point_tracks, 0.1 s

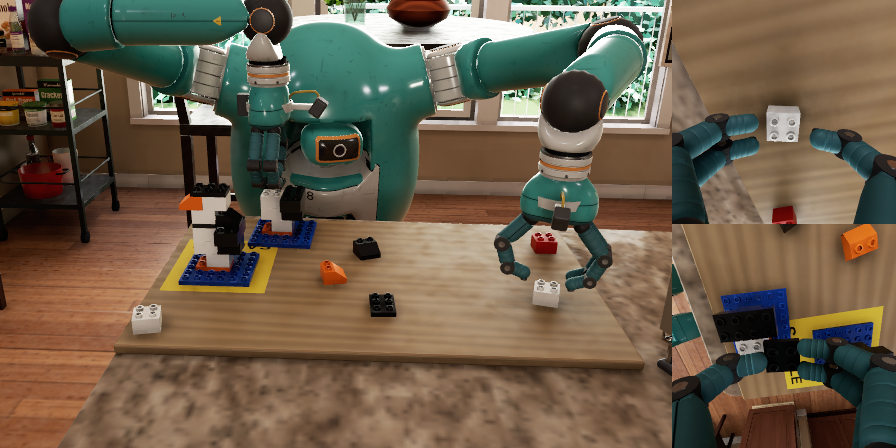R -93 -59 1011, 1 93 37, -14 37 -92, 25, tips 0 -23 129, 12 19 131, -12 19 131. L 271 75 880, -1 92 39, -95 -13 29, 43, tips 0 31 130, 12 -29 131, -12 -29 131. Base. Camera 438, 1 -93 -38
0: (268.8, 101.8, 0.967)
1: (275.6, 178.0, 1.032)
2: (268.6, 187.6, 0.990)
3: (0.000, -0.023, 0.129)
4: (0.012, 0.019, 0.131)
5: (-0.012, 0.019, 0.131)
10: (559.0, 193.7, 0.834)
11: (520.9, 277.5, 0.890)
12: (571.7, 285.3, 0.871)
13: (0.000, 0.031, 0.130)
14: (0.012, -0.029, 0.131)
15: (-0.012, -0.029, 0.131)
base: (0.000, 0.000, 0.000)

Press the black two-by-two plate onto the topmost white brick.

0: (267.4, 99.3, 0.997)
1: (272.6, 174.6, 1.057)
2: (269.3, 180.9, 1.029)
3: (0.000, -0.018, 0.127)
4: (0.012, 0.016, 0.129)
5: (-0.012, 0.014, 0.129)
10: (559.0, 193.5, 0.834)
11: (520.9, 277.4, 0.890)
12: (571.9, 285.2, 0.871)
